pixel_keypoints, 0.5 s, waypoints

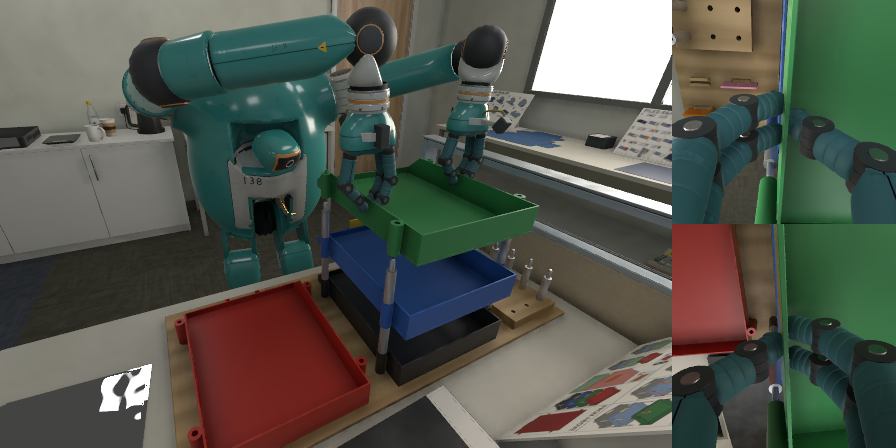R 51 -35 540, 3 87 49, 89 -25 39, 0, tips 0 -7 145, 12 7 146, -12 7 147. L 248 -96 676, -5 90 44, -88 17 -44, 0, tips 0 8 145, 12 -6 146, -12 -6 146. Base. Camera 516, 2 -89 -46

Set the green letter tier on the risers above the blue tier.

R531367509t500524485i500481490m500479488 L630347508614437507621435507t500476484i500520489m500519490 B500500500
